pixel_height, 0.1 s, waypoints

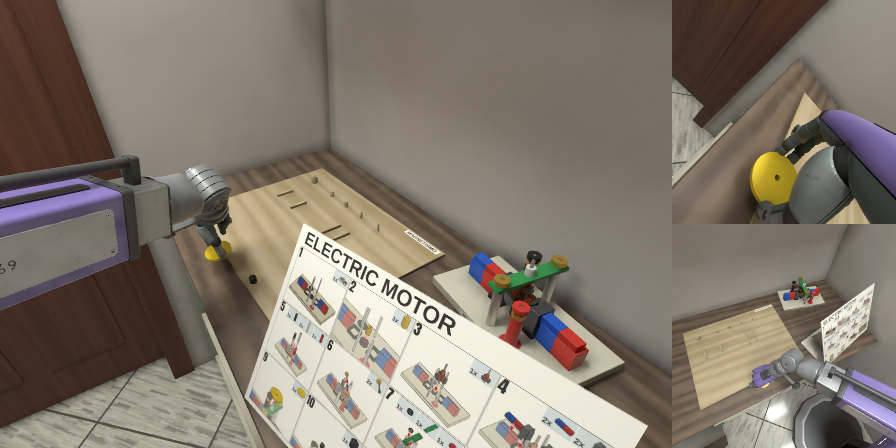R -273 521 678, 13 99 8, -53 0 85, 49, tips 15 13 122, 24 77 123, 6 78 123, -8 30 72, -16 31 62. Base. Camera 584, -2 57 82, 100 3 0

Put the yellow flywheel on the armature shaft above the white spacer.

R218238089500498500486t501513498i499494499m500492498r500499497l500499497 B500500500
